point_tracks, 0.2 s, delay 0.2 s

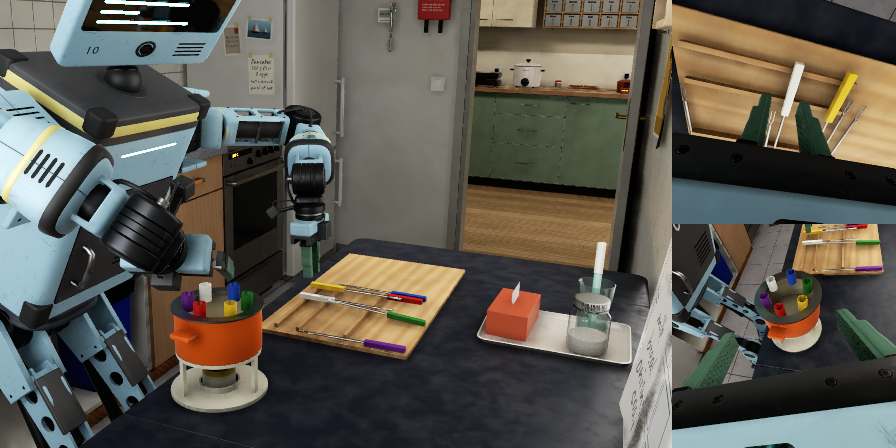R -214 66 1009, 5 27 96, 100 3 -6, 110. L -55 103 1576, 2 97 26, 36 -24 90, 29. Base. Camera 1369, 2 -96 -27
0: (162.7, 249.5, 0.893)
1: (142.0, 267.1, 1.013)
2: (231.0, 270.5, 1.005)
10: (308.8, 217.0, 1.545)
11: (314.6, 265.4, 1.598)
12: (306.0, 272.0, 1.554)
base: (0.000, 0.000, 0.000)

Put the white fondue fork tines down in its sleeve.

0: (162.7, 249.5, 0.894)
1: (142.0, 267.1, 1.013)
2: (231.0, 270.5, 1.005)
10: (308.0, 234.5, 1.572)
11: (313.2, 282.3, 1.620)
12: (305.8, 288.1, 1.582)
